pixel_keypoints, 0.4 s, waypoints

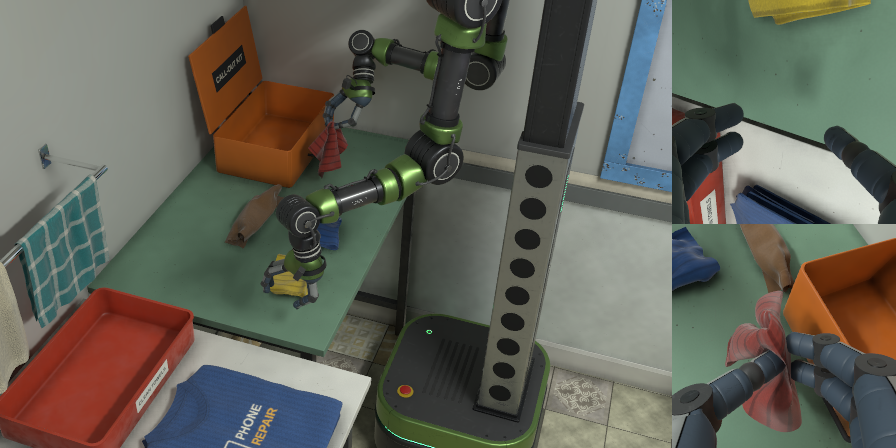R -9 -276 2398, -61 78 13, -70 -61 37, 0, tips 0 -7 142, 12 9 145, -12 10 145. L -118 159 1953, -44 61 66, 83 55 4, 59, tips 0 38 145, 12 -37 147, -12 -38 147. Base. Camera 1401, 1 -80 -60

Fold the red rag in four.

R524307502498360505494354507t500512494i500490496m500487494 L469557500464618500432587500t500500500i500500500m500499500 B500501500
